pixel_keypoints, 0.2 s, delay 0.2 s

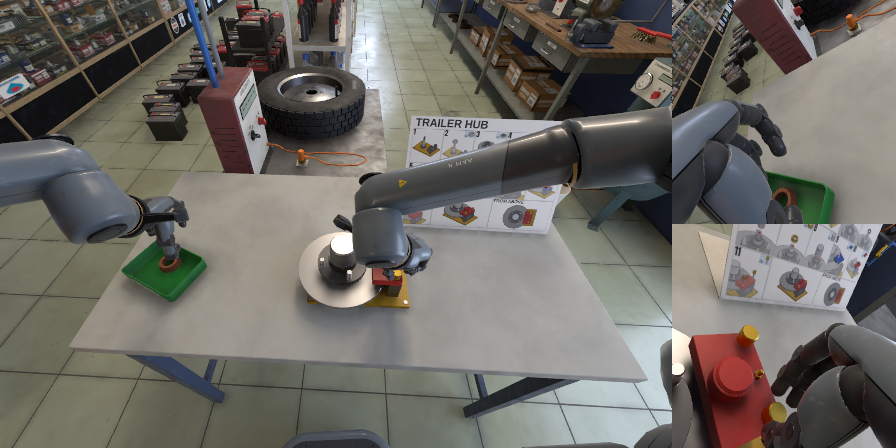R 130 96 590, -1 67 74, 79 -44 42, 23, tips 17 27 123, 25 67 124, 6 66 125, -13 40 67. L -320 29 564, 0 65 76, 29 73 -62, 29, tips 18 -16 108, 27 -78 109, 6 -44 75, -13 -40 66. Head -2 49. Camera 1481, 0 -66 -75

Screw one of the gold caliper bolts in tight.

R571517514551579510567561514t500500500i500500500m500500500r500500500 L313456499342536496343505503t500501500i500500500m500500500r500500500
